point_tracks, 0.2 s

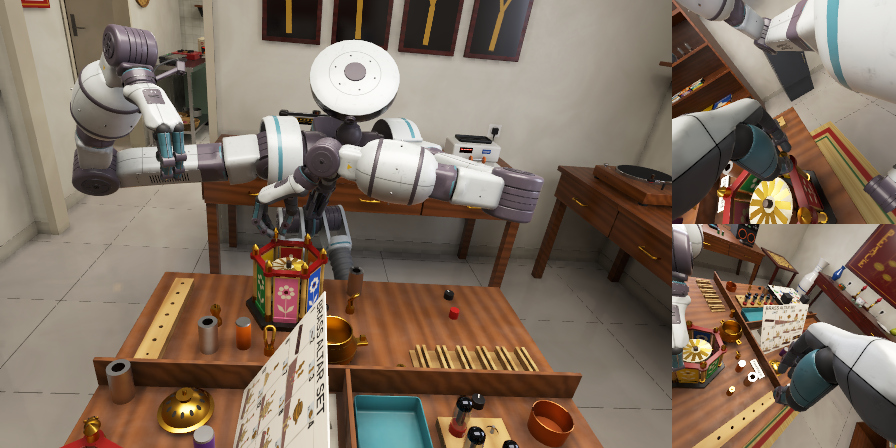R -352 -117 895, -8 89 44, 59 40 -70, 24, tips 21 35 153, 30 80 155, 6 81 154. L -157 12 1129, -8 85 53, 100 7 4, 9, tips 21 -43 154, 30 -74 154, 5 -72 153. Base. Camera 1475, 8 -89 -44
0: (162.2, 109.6, 0.842)
1: (164.6, 164.0, 0.911)
2: (171.1, 170.6, 0.880)
3: (0.021, 0.035, 0.153)
4: (0.030, 0.080, 0.155)
5: (0.006, 0.081, 0.154)
10: (276.0, 187.3, 1.065)
11: (281.4, 227.9, 1.129)
12: (270.3, 227.2, 1.128)
13: (0.021, -0.043, 0.154)
14: (0.030, -0.074, 0.154)
15: (0.005, -0.072, 0.153)
base: (0.000, 0.000, 0.000)

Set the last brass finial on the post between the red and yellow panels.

0: (162.4, 109.7, 0.842)
1: (164.8, 164.1, 0.911)
2: (171.4, 170.7, 0.880)
3: (0.022, 0.035, 0.153)
4: (0.030, 0.080, 0.154)
10: (275.9, 189.2, 1.068)
11: (279.6, 229.5, 1.131)
12: (272.1, 229.0, 1.131)
13: (0.021, -0.050, 0.152)
14: (0.030, -0.070, 0.153)
15: (0.006, -0.070, 0.151)
